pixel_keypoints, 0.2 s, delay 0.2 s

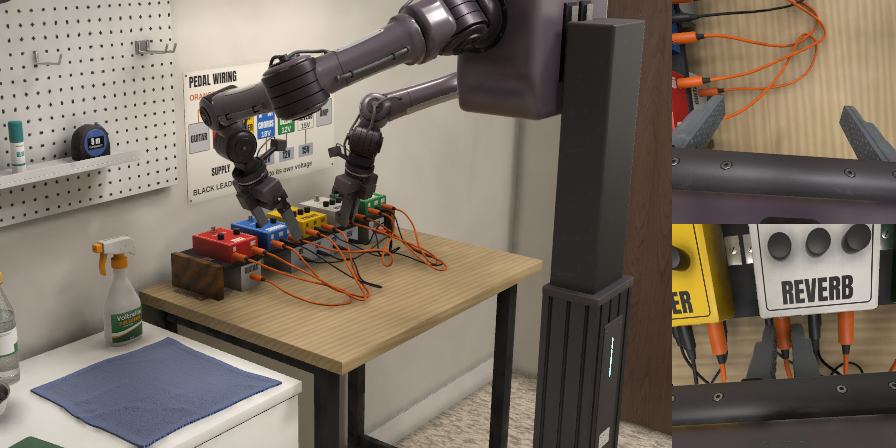R 26 -9 2310, -21 88 44, 64 -21 74, 13. L -116 5 1953, 37 76 53, 62 22 -75, 110. Base. Camera 741, 1 -96 -28

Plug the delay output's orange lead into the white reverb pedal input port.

R521423499504493496517487501 L418433500 B500500500
